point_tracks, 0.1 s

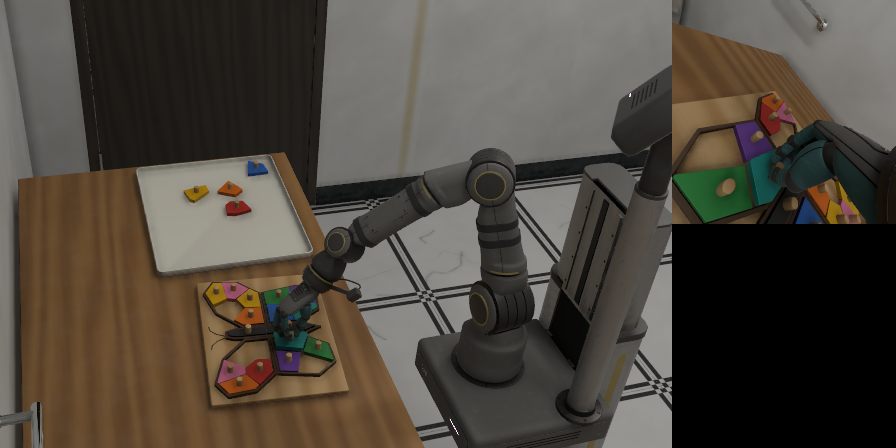R -89 220 1742, -9 82 57, -90 18 -40, 4, tips 12 29 104, 20 44 105, 5 48 105. Base. Camera 2053, 6 -81 -59
0: (294.3, 286.4, 1.674)
1: (296.2, 331.4, 1.747)
2: (285.0, 334.2, 1.737)
3: (0.012, 0.029, 0.104)
4: (0.020, 0.044, 0.105)
5: (0.005, 0.048, 0.105)
base: (0.000, 0.000, 0.000)

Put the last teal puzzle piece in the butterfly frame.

0: (294.1, 290.2, 1.680)
1: (295.0, 335.1, 1.752)
2: (285.9, 337.4, 1.744)
3: (0.012, 0.036, 0.102)
4: (0.019, 0.042, 0.104)
5: (0.005, 0.044, 0.103)
